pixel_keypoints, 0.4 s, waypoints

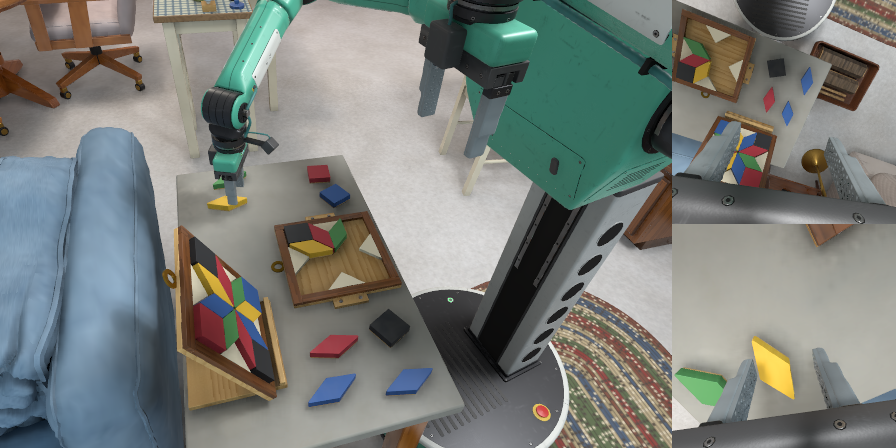R -227 -76 1017, -6 72 69, -8 69 -72, 53. L 129 -112 503, -5 72 70, 44 64 -63, 79. Camera 724, 5 -72 -69

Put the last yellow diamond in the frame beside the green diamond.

R384384521396433519386463521 L642184500
